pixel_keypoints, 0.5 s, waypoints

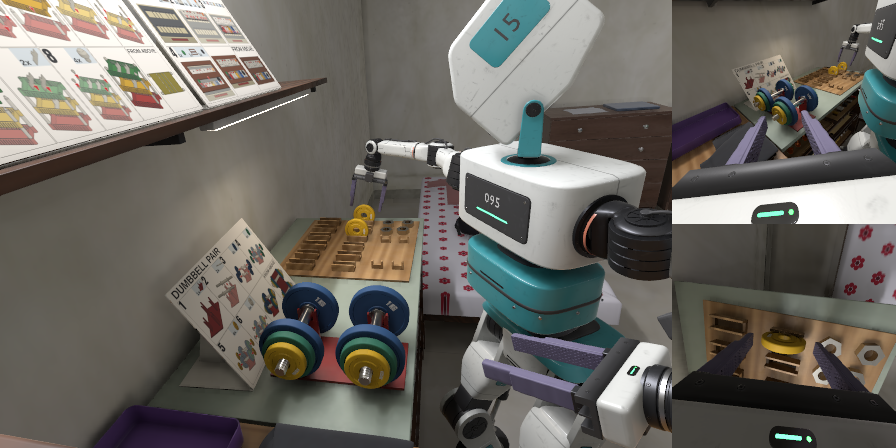R 128 -79 1661, -11 89 45, 96 21 -18, 112. L 242 186 547, -56 4 83, 78 -32 54, 64. Base. Camera 695, -10 -91 -40

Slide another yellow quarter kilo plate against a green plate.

R532446511513480511542489511 L765733500 B500500500
